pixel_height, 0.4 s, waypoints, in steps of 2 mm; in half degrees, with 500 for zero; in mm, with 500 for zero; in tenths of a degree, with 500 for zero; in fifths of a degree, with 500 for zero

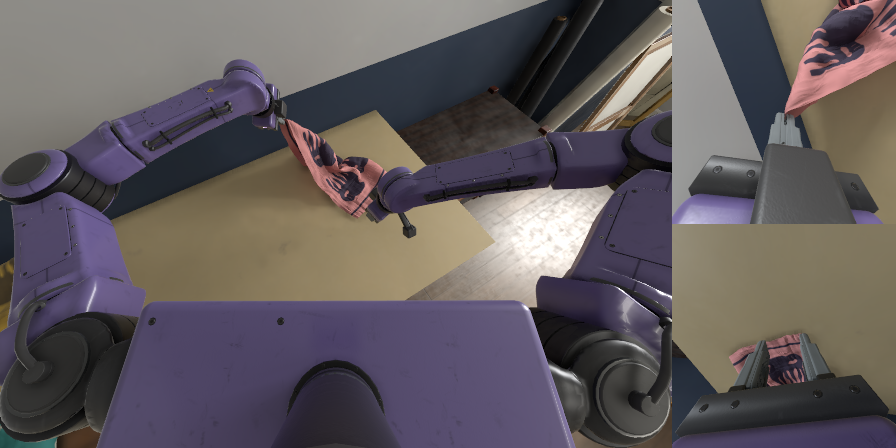R 122 589 306, -4 96 27, -75 15 -64, 44. L -165 467 543, 7 83 56, -11 56 -82, 2. Base. Head 0 66. Camera 1486, 0 91 41, 100 0 0

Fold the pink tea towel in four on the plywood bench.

R361206434481476489496 L278118509500500500498 B500500500
